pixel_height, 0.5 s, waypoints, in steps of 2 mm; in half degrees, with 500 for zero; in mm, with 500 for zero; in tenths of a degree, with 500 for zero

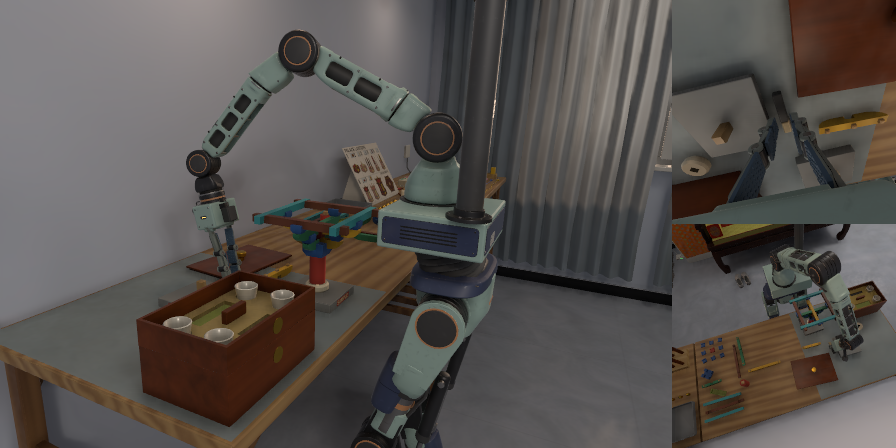R -254 425 1115, 23 97 -11, 44 0 90, 24. Base. Camera 1273, 1 25 97, 100 -3 0

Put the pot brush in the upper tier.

R230278415500501501500 B500500500
